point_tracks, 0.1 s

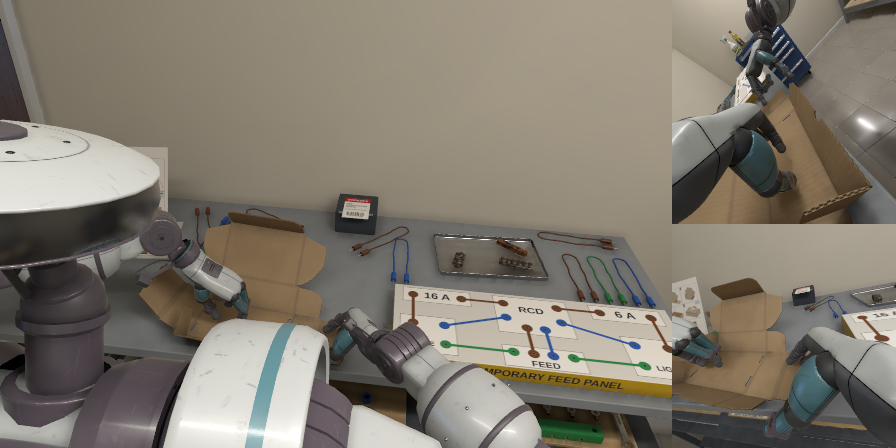R -28 261 1120, -70 50 51, 23 -51 83, 69, tips 21 -3 153, 21 119 155, 9 54 93. L -245 207 1193, 3 73 69, -98 -12 16, 22, tips 21 -29 153, 23 -87 154, 8 -54 93. Base. Camera 1711, 3 -85 -53
0: (363.1, 322.9, 1.059)
1: (316.5, 361.2, 1.083)
2: (327.0, 331.6, 1.157)
3: (0.021, -0.003, 0.153)
4: (0.021, 0.119, 0.155)
5: (0.009, 0.054, 0.093)
10: (217.3, 279.7, 1.111)
11: (218.1, 312.8, 1.197)
12: (235.6, 315.6, 1.190)
13: (0.021, -0.029, 0.153)
14: (0.023, -0.087, 0.154)
15: (0.008, -0.054, 0.093)
base: (0.000, 0.000, 0.000)

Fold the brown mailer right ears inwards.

0: (362.5, 323.2, 1.060)
1: (316.2, 361.7, 1.083)
2: (326.7, 332.3, 1.157)
10: (217.9, 285.9, 1.120)
11: (218.7, 318.3, 1.206)
12: (235.9, 321.1, 1.199)
14: (0.022, -0.088, 0.154)
